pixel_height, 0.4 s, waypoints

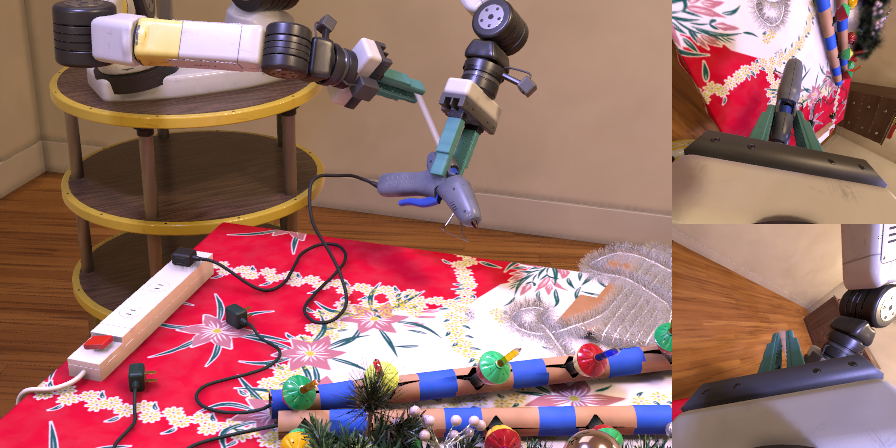R 123 553 1810, 78 40 48, 57 -78 -27, 10. L 168 647 1666, -36 78 -52, -55 -63 -55, 33. Camera 825, 0 40 92, 100 1 0

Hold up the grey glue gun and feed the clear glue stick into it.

R413093269500500500490 L445173178500500500492
